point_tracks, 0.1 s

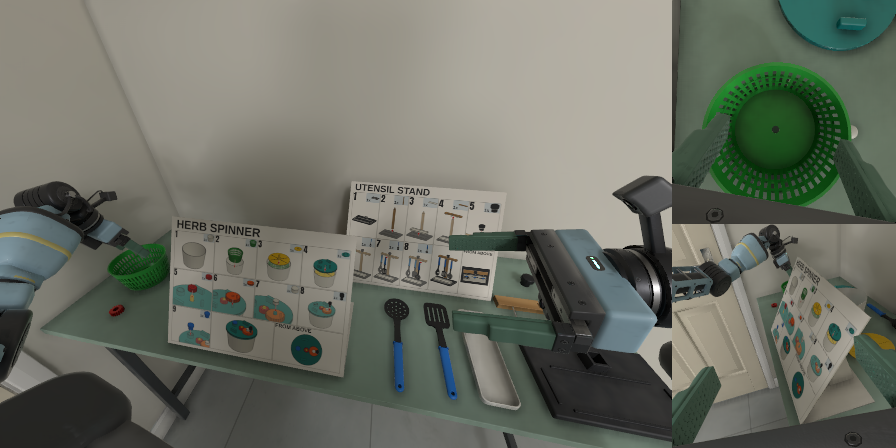R 145 60 269, -90 4 43, 34 -57 75, 110. L -582 71 664, 13 58 81, 94 19 -29, 86. Base. Head 21 34. Camera 547, 0 -83 -56
0: (607.0, 281.8, 0.217)
1: (465.6, 325.4, 0.220)
2: (457.5, 239.7, 0.318)
10: (89.7, 223.9, 0.568)
11: (143.9, 252.3, 0.649)
12: (118.3, 244.0, 0.679)
base: (0.000, 0.000, 0.000)
head: (0.373, 0.596)

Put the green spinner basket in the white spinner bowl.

0: (606.8, 281.5, 0.217)
1: (465.5, 325.2, 0.220)
2: (457.4, 239.6, 0.318)
10: (96.0, 231.2, 0.583)
11: (148.2, 258.0, 0.665)
12: (122.9, 249.6, 0.695)
